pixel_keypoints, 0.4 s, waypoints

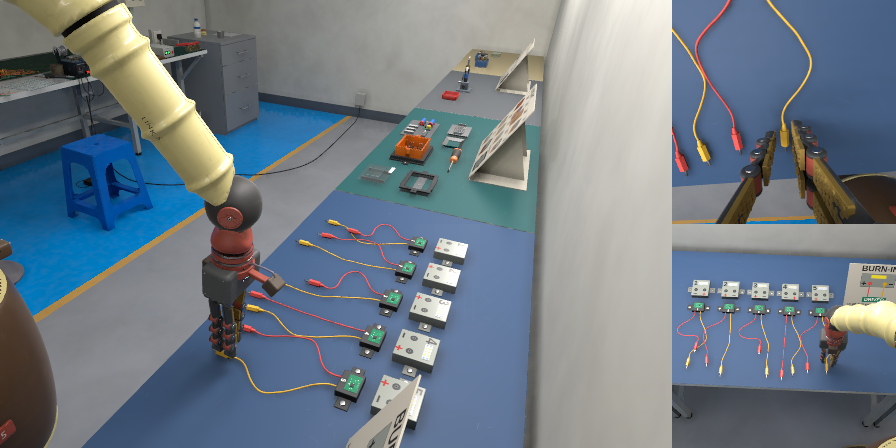R -188 202 807, -15 83 53, -41 44 -80, 21. Base. Camera 639, 5 -86 -50

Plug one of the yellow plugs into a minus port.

R397608512403671511389693512 B500500500
